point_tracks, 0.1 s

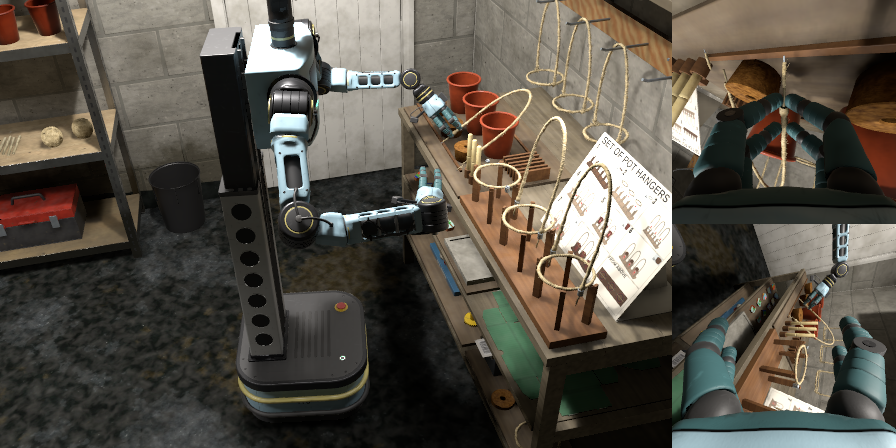R 231 -71 1780, 5 -23 97, 14 -96 -24, 112, tips 19 -66 131, 19 66 131, -19 66 131, -19 -66 131. L 388 -307 2267, 67 74 11, 21 -32 92, 0, tips 18 8 131, 19 -8 131, -19 -10 131, -19 10 130. Base. Camera 1931, -7 -81 -59
0: (428.6, 205.0, 1.664)
1: (420.5, 219.9, 1.796)
2: (429.1, 170.2, 1.764)
3: (0.019, -0.066, 0.131)
4: (0.019, 0.066, 0.131)
5: (-0.019, 0.066, 0.131)
6: (-0.019, -0.066, 0.131)
10: (429.8, 101.3, 2.254)
11: (453.8, 128.5, 2.276)
12: (453.5, 129.7, 2.258)
13: (0.018, 0.008, 0.131)
14: (0.019, -0.008, 0.131)
15: (-0.019, -0.010, 0.131)
16: (-0.019, 0.010, 0.130)
base: (0.000, 0.000, 0.000)

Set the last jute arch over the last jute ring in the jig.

0: (428.5, 205.1, 1.663)
1: (420.5, 220.0, 1.796)
2: (429.1, 170.2, 1.764)
10: (426.3, 103.9, 2.264)
11: (453.5, 128.3, 2.275)
12: (452.7, 129.5, 2.257)
13: (0.018, 0.006, 0.130)
14: (0.019, -0.004, 0.129)
15: (-0.019, -0.006, 0.129)
16: (-0.019, 0.007, 0.129)
